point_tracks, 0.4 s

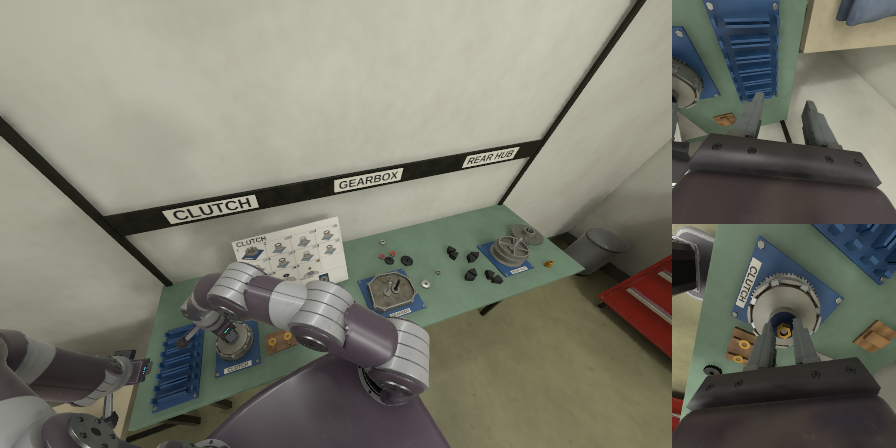R -364 373 757, 1 70 72, -86 -36 37, 26. L -539 387 596, -40 44 81, -91 -12 -38, 54. Base. Camera 904, 0 -70 -72
0: (213.1, 319.4, 0.671)
1: (232.1, 337.0, 0.748)
2: (222.7, 329.6, 0.765)
10: (114.4, 373.0, 0.499)
11: (114.3, 370.1, 0.582)
12: (149.5, 366.6, 0.610)
base: (0.000, 0.000, 0.000)

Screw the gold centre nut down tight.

0: (213.3, 319.2, 0.671)
1: (234.6, 330.8, 0.762)
2: (220.2, 335.6, 0.752)
10: (114.4, 373.1, 0.499)
11: (114.2, 370.2, 0.582)
12: (149.5, 366.6, 0.610)
